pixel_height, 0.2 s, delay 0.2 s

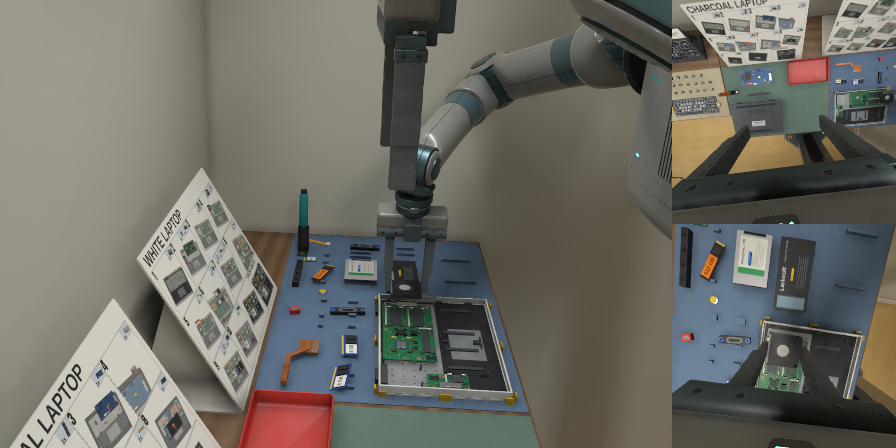R 158 666 1289, 0 99 12, 100 0 -5, 59. L 68 223 715, 0 100 0, 0 0 100, 128. Base. Camera 736, 1 39 92, 100 -3 0

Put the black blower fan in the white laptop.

R407324061500500500496 L396153513500500500500 B500500500
